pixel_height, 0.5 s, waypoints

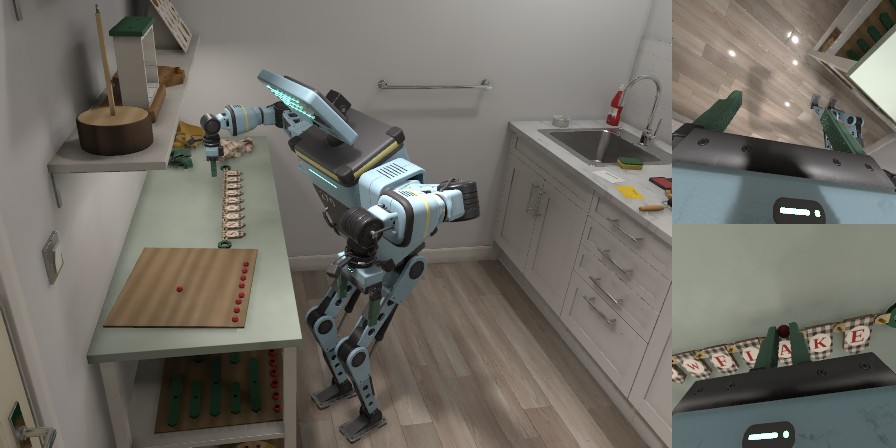R -473 912 2154, 1 100 1, -17 -1 99, 16. L 75 763 1046, 0 100 0, -54 0 84, 110. Base. Camera 977, 2 47 88, 100 -4 0

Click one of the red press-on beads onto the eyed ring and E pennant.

R223160062499500502484 L356305214500500500500 B500500500
